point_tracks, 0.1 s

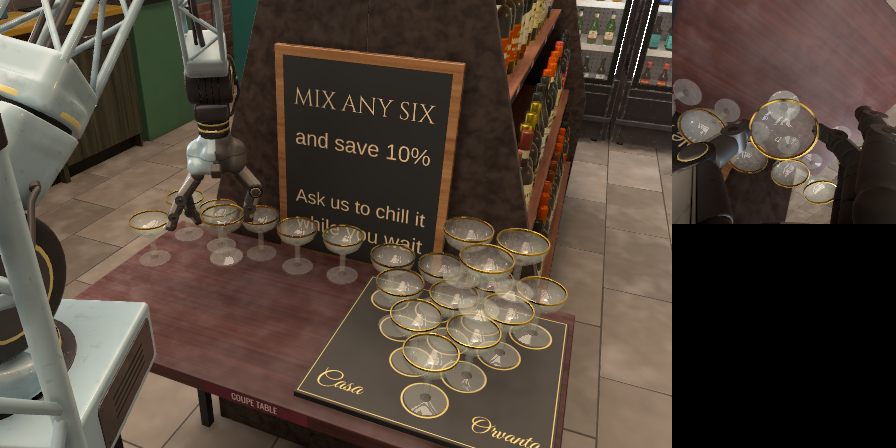R -236 -21 1210, -1 87 49, -99 5 -11, 79, tips 0 -53 175, 30 100 174, 0 49 178, -30 102 174. Base. Camera 721, 2 -88 -48
0: (216.0, 159.4, 1.151)
1: (245.2, 211.7, 1.215)
2: (197.0, 213.9, 1.204)
3: (0.000, -0.053, 0.175)
4: (0.030, 0.100, 0.174)
5: (0.000, 0.049, 0.178)
6: (-0.030, 0.102, 0.174)
base: (0.000, 0.000, 0.000)

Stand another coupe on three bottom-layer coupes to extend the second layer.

0: (238.6, 157.2, 1.122)
1: (263.1, 213.0, 1.178)
2: (222.1, 211.5, 1.182)
3: (0.000, -0.041, 0.175)
4: (0.030, 0.096, 0.176)
5: (0.000, 0.032, 0.176)
6: (-0.030, 0.107, 0.170)
